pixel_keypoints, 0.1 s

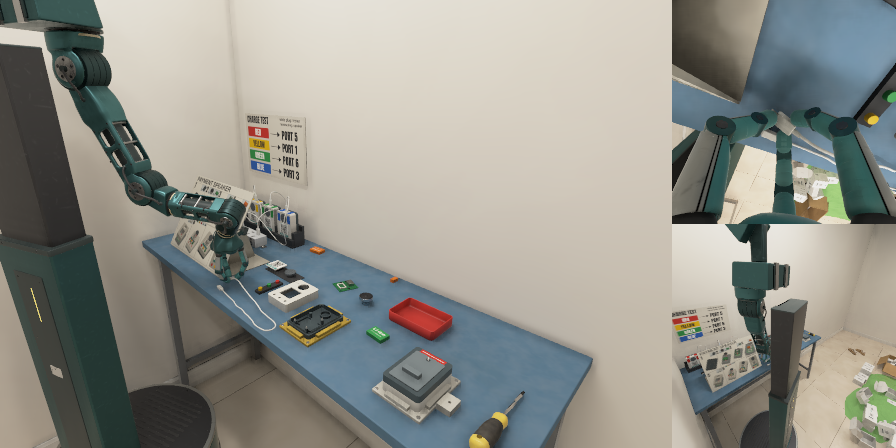R -332 164 1195, 1 93 37, 60 29 -75, 18, tips 0 -18 151, 15 9 152, -14 8 152. Base. Camera 1404, 0 -94 -33

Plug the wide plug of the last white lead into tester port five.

R383513494392564488394566496t500501500i496499499m505499498
